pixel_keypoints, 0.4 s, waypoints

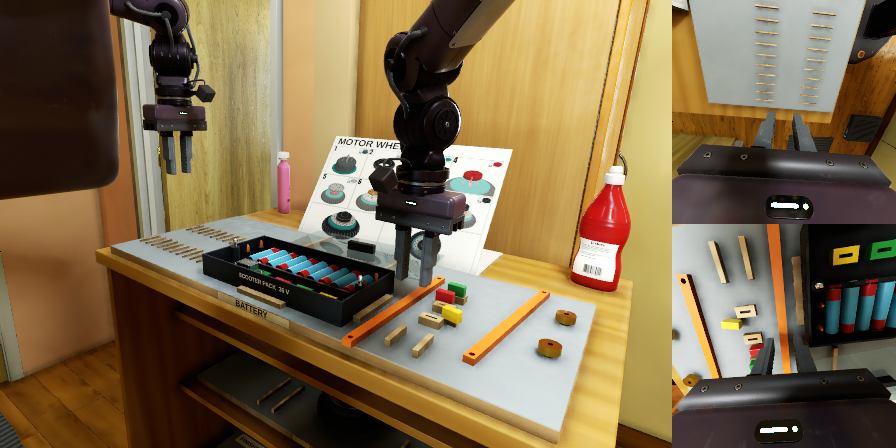R 110 71 595, -3 96 27, -78 -19 59, 26. L -316 -113 846, -3 97 26, -59 19 -79, 23. Base. Camera 280, 3 -96 -26

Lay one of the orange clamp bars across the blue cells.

R582478513 L338322499333416500352413500 B500500500
